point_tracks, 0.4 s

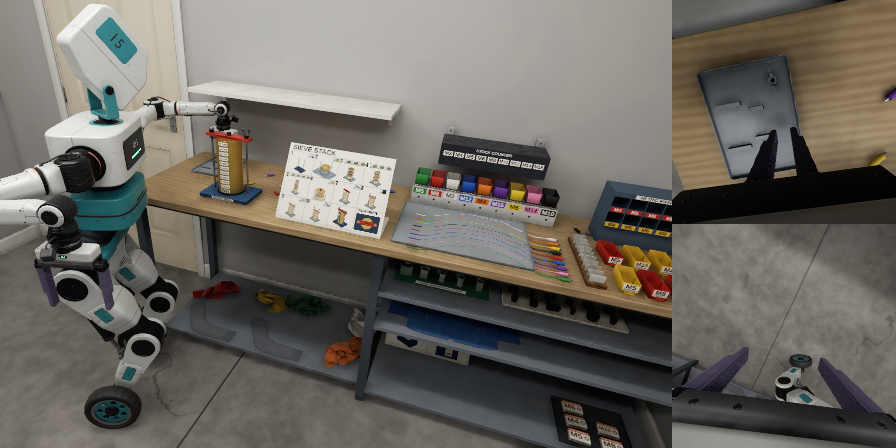R -649 200 1061, -7 88 46, -100 -7 -3, 128. L -538 -298 2016, -7 89 46, 94 22 -27, 24. Base. Camera 750, 7 -88 -46
0: (70.6, 261.6, 1.006)
1: (110.3, 302.9, 1.063)
2: (51.6, 299.3, 1.059)
10: (223.0, 137.3, 1.962)
11: (228.1, 162.4, 2.011)
12: (220.3, 160.8, 2.022)
base: (0.000, 0.000, 0.000)

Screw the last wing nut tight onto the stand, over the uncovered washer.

0: (70.6, 261.5, 1.006)
1: (110.3, 302.8, 1.063)
2: (51.5, 299.2, 1.059)
10: (231.5, 132.7, 2.033)
11: (236.7, 156.8, 2.085)
12: (228.6, 155.6, 2.093)
